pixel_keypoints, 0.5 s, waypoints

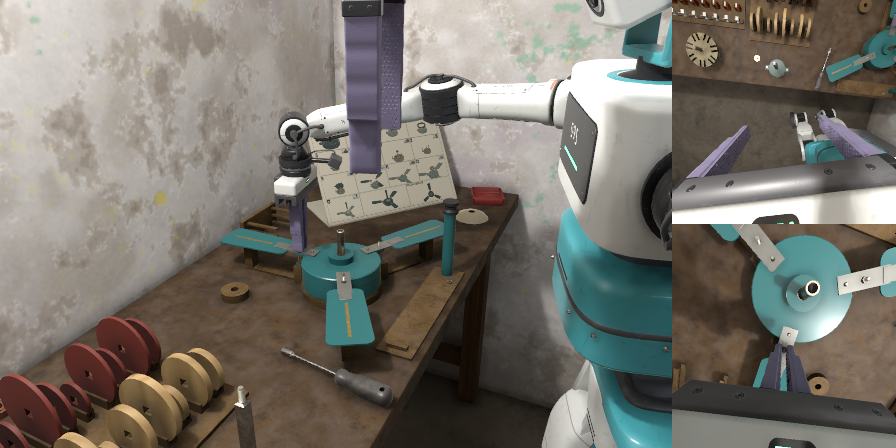R -79 44 1213, 2 91 41, -32 40 -86, 9. L 39 -81 500, 3 91 41, 22 -41 89, 128. Base. Camera 626, -3 -91 -41

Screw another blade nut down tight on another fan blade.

R462453500469528490460530509 L542154499 B500500500
